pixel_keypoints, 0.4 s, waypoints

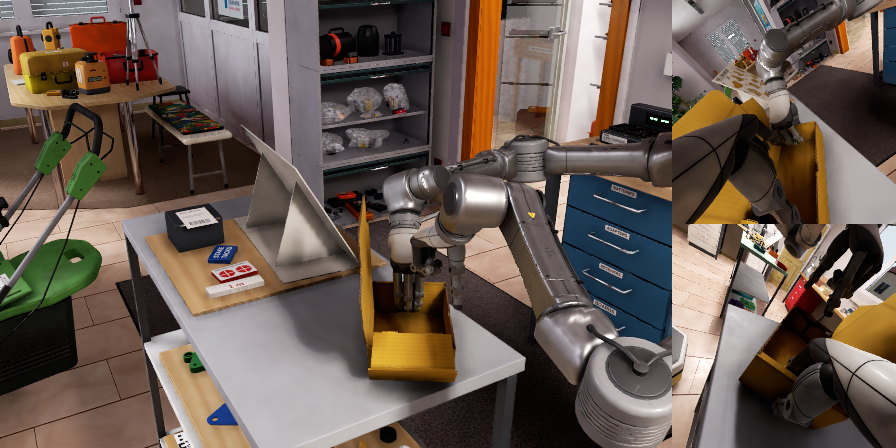R 157 158 1314, 2 94 34, -8 34 -94, 11, tips 16 37 134, 25 64 136, 6 64 135, -11 64 131. L 184 108 1129, 7 90 42, 43 36 -83, 73, tips 9 10 133, 16 -112 134, 7 -47 80, -11 -44 71. Base. Camera 692, -2 -92 -39

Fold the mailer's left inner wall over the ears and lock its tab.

R576535499575611496575620502t500505499i500495499m500497500r500494500 L595545418601661435583606438t500500500i500500499m500500500r500500499 B500500500
